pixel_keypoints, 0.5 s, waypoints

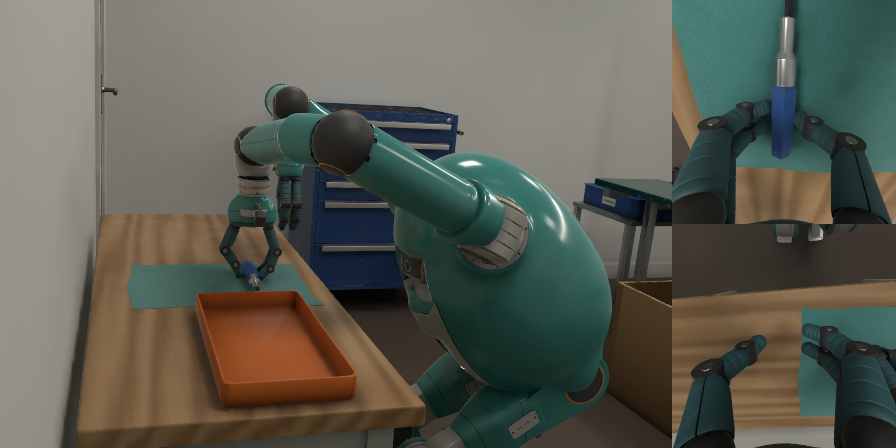R -105 -10 1514, -7 97 22, 25 23 -94, 39, tips 0 -29 146, 12 27 147, -12 27 147. L -162 86 1376, -7 97 23, -97 -1 -26, 21, tips 0 18 145, 12 -21 146, -12 -21 146. Base. Camera 422, 7 -97 -22

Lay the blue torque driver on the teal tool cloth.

R451405500446487502451497498t500500500i500500500m500500500 L416474500399567499427567501t500505500i500494500m500494500
